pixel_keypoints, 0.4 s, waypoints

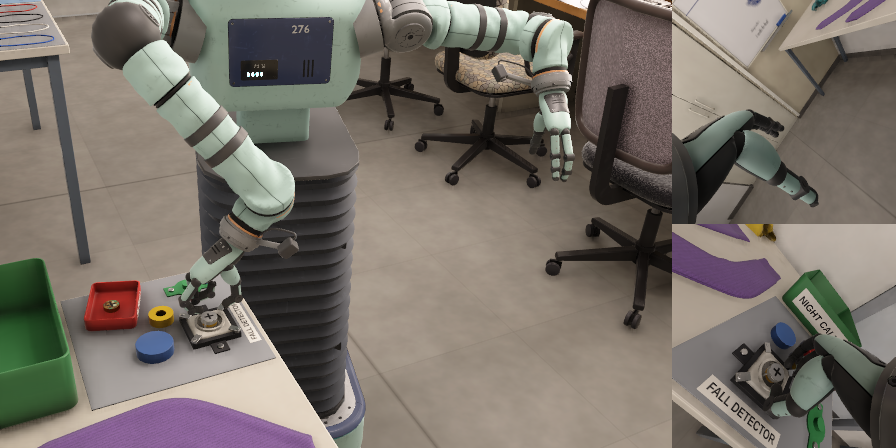R -185 131 1126, -3 86 51, -89 20 -40, 17, tips 14 18 90, 14 59 91, 6 36 57. L 353 -105 1264, -4 86 51, -21 -50 84, 81, tips 13 10 103, 18 -89 104, 3 -89 105. Base. Camera 718, 4 -86 -51

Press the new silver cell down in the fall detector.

R381531507397627507372637506t500501500i500501501m500500505 L720305500 B500500500
